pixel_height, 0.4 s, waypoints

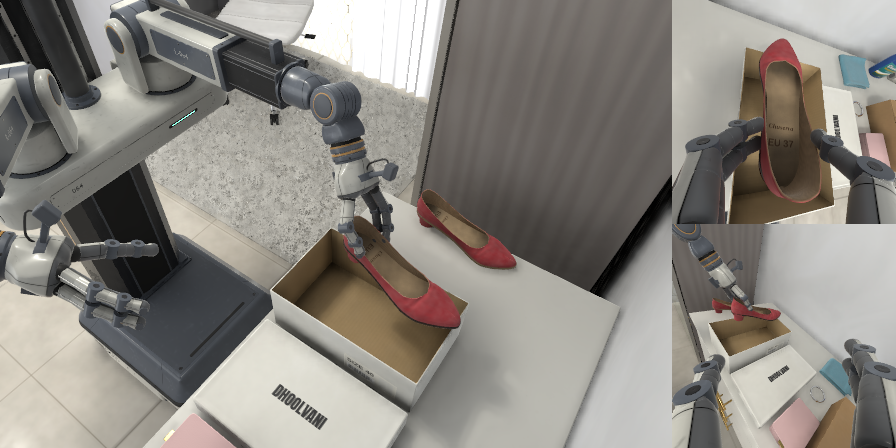R -253 534 378, 92 40 7, 21 -33 -92, 126, tips 0 -75 146, 12 74 147, -12 74 147. L 61 684 564, 25 78 -57, -59 -34 -73, 49, tips 0 38 145, 12 -28 146, -12 -30 146. Camera 891, 0 75 66, 100 0 0

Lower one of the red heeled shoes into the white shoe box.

R140278357500500500500 L331261200500504500485t500467490i500524492m500526492
